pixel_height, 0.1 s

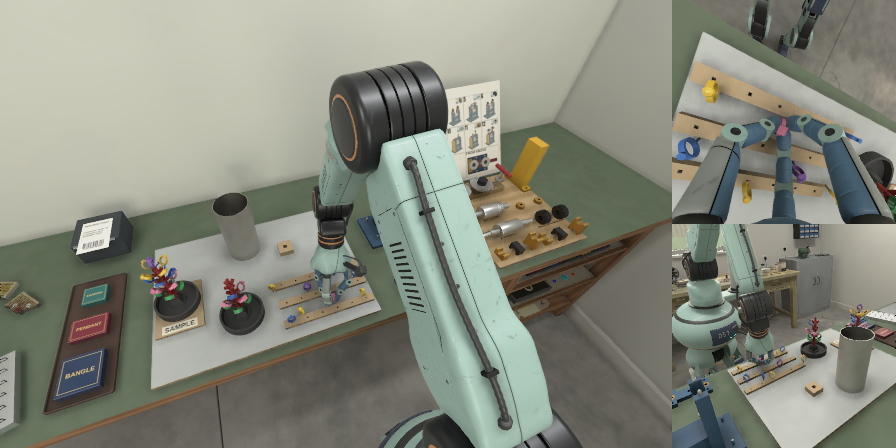R -13 697 410, -1 93 -36, -96 -11 -27, 6, tips 0 -11 147, 10 5 147, -10 5 147. Base. Camera 736, 0 73 69, 100 0 0

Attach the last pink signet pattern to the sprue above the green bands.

R330295040500500500494t500505500i495497500m505497500 B500500500
